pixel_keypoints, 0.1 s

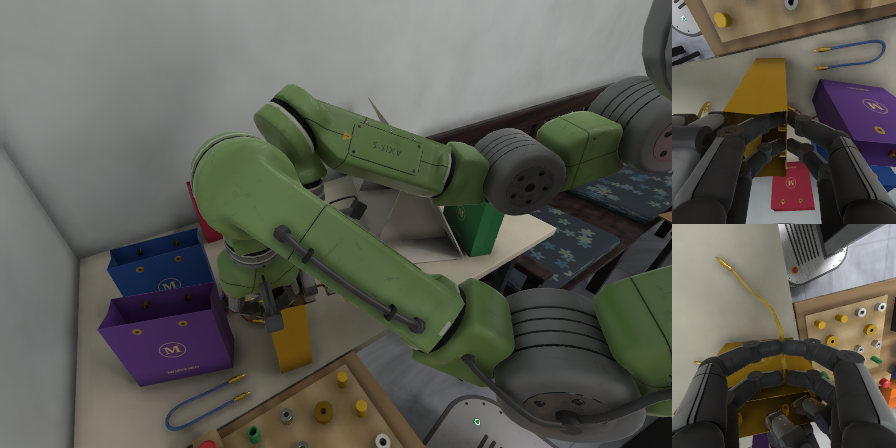R -32 104 506, 8 89 45, 35 40 -85, 0, tips 19 -8 132, 18 5 132, -18 9 130, -18 -9 130. L -105 109 475, -11 57 82, -94 20 -27, 0, tips 19 7 147, 18 -5 144, -18 -4 146, -18 9 147. Base. Camera 509, -2 -81 -59

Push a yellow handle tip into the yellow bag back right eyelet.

R467495496475590497478601497t500524478i500466466m500467470r500533469 L425549507426610507439604506t500481490i500518490m500520488r500475487 B500500500
